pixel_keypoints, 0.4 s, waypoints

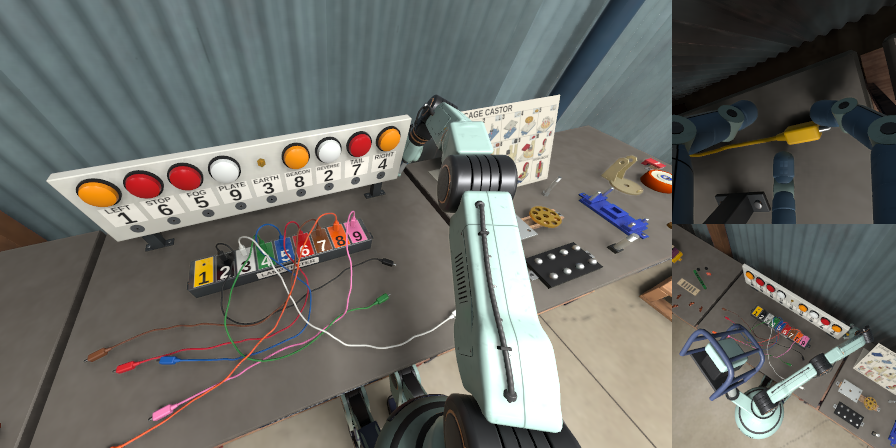R 203 -203 877, -33 42 84, 76 65 -3, 46, tips 0 -31 147, 27 15 146, -27 15 146. Base. Head -18 50. Camera 567, 0 -65 -76

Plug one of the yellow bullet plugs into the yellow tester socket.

R572386510545410509560430509t500500500i500500500m500500500 B500500500 E500500
